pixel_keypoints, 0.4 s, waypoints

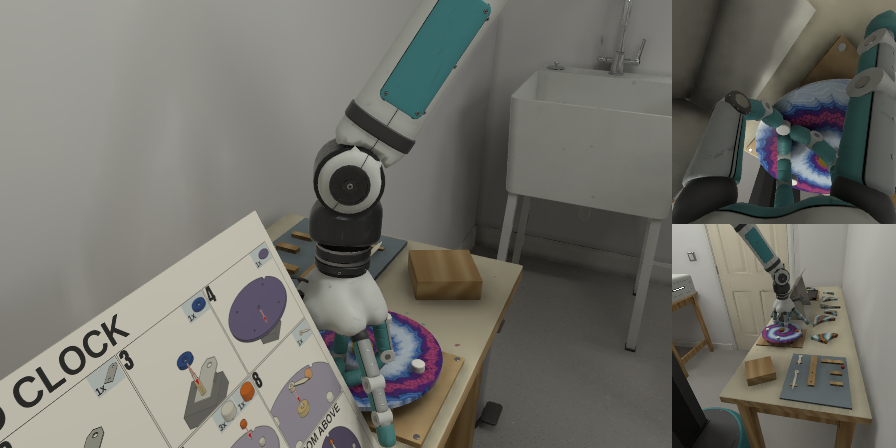R -2 187 732, -6 94 33, 69 -20 69, 15, tips 0 -16 133, 109 -35 133, 9 12 132, -9 13 133, -106 -34 135. Base. Camera 524, 1 -90 -43

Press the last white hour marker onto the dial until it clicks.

R503599500484750496509729503t500497500i500500500m502503500r498503500l500500500 B500500500
